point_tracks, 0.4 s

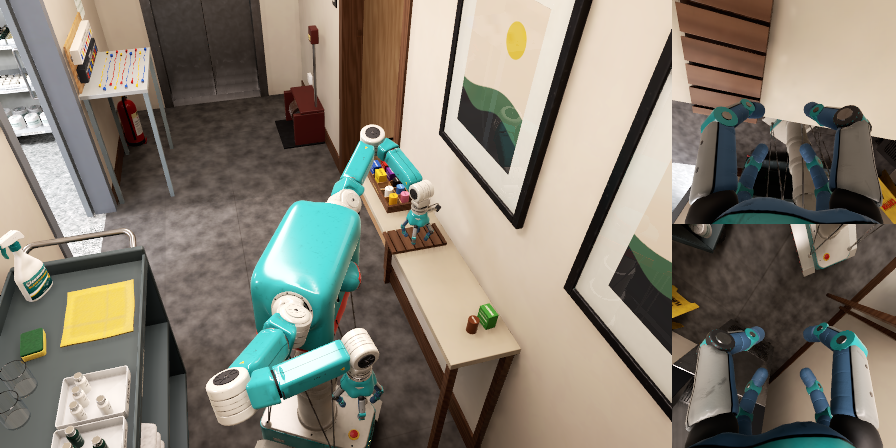R 54 440 1254, 1 77 64, 99 -10 10, 59, tips 0 -36 123, 36 0 123, 0 36 123, -36 0 123. L 307 47 1941, 1 77 64, 95 20 -25, 60, tips 0 37 123, 36 0 123, 0 -36 123, -36 0 123. Base. Camera 2276, -1 -76 -65
0: (357.9, 372.4, 1.177)
1: (341.1, 402.5, 1.250)
2: (372.7, 398.1, 1.259)
3: (0.000, -0.036, 0.123)
4: (0.036, 0.000, 0.123)
5: (0.000, 0.036, 0.123)
6: (-0.036, 0.000, 0.123)
10: (417.9, 210.6, 1.864)
11: (425.2, 237.2, 1.931)
12: (404.7, 233.0, 1.951)
13: (0.000, 0.037, 0.123)
14: (0.036, 0.000, 0.123)
15: (0.000, -0.036, 0.123)
16: (-0.036, 0.000, 0.123)
base: (0.000, 0.000, 0.000)

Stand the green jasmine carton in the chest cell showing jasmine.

0: (358.7, 372.7, 1.177)
1: (341.8, 402.8, 1.250)
2: (373.5, 398.4, 1.259)
3: (0.000, -0.036, 0.122)
4: (0.037, 0.000, 0.123)
5: (0.000, 0.037, 0.123)
6: (-0.037, 0.000, 0.123)
10: (438.7, 229.2, 1.796)
11: (446.7, 252.9, 1.876)
12: (422.6, 254.8, 1.869)
13: (0.000, 0.042, 0.123)
14: (0.042, 0.000, 0.123)
15: (0.000, -0.042, 0.123)
16: (-0.042, 0.000, 0.123)
base: (0.001, 0.000, 0.000)
